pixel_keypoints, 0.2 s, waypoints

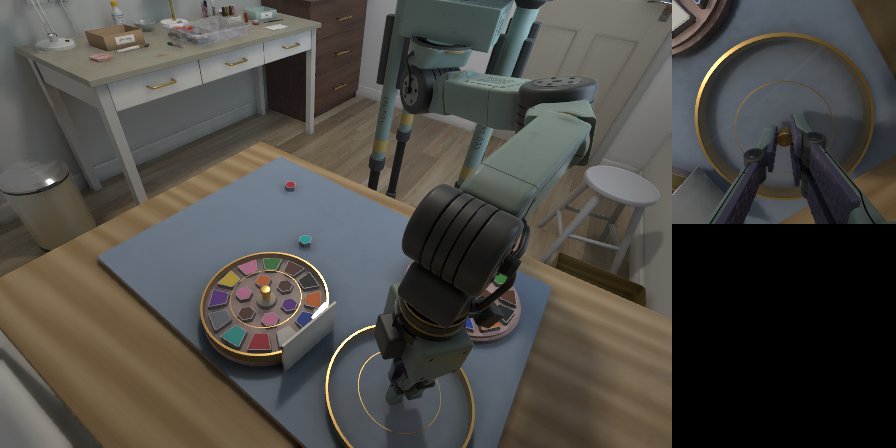R 82 196 438, -6 75 66, 25 65 -72, 13. Base. Camera 1257, 7 -75 -66

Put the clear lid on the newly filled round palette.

R588645481562713477569741493 B500499500
